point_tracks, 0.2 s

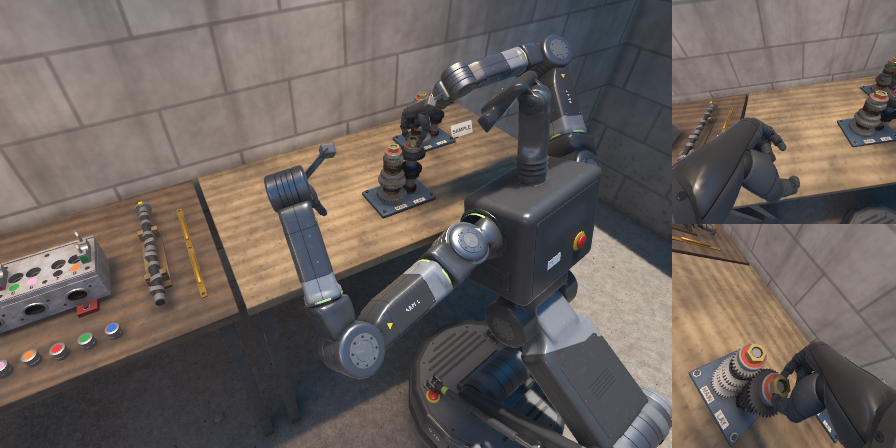R 230 -255 1204, 5 74 67, -77 -40 50, 15, tips 14 27 124, 15 67 126, 6 46 62, -10 42 56, -22 41 51. L -48 -43 924, 45 42 79, 60 52 -61, 27, tips 15 -18 124, 15 -76 125, 7 -43 74, -10 -40 66, -21 -39 59. Base. Camera 842, -5 -74 -67
0: (416.1, 99.1, 1.123)
1: (417.6, 139.1, 1.195)
2: (407.5, 135.6, 1.212)
3: (0.014, 0.027, 0.124)
4: (0.015, 0.067, 0.126)
5: (0.006, 0.046, 0.062)
6: (-0.010, 0.042, 0.056)
7: (-0.022, 0.041, 0.051)
10: (285.4, 176.9, 0.829)
11: (319.8, 209.0, 0.910)
12: (308.2, 199.0, 0.938)
13: (0.015, -0.018, 0.124)
14: (0.015, -0.076, 0.125)
15: (0.007, -0.043, 0.074)
16: (-0.010, -0.040, 0.066)
17: (-0.021, -0.039, 0.059)
base: (0.000, 0.000, 0.000)

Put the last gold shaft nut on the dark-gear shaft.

0: (416.0, 99.6, 1.124)
1: (418.0, 139.6, 1.195)
2: (407.3, 135.9, 1.213)
3: (0.014, 0.025, 0.124)
4: (0.015, 0.068, 0.125)
5: (0.007, 0.046, 0.062)
7: (-0.021, 0.041, 0.051)
10: (285.4, 176.9, 0.829)
11: (319.7, 209.0, 0.910)
12: (308.2, 199.0, 0.938)
15: (0.007, -0.043, 0.073)
17: (-0.022, -0.039, 0.059)
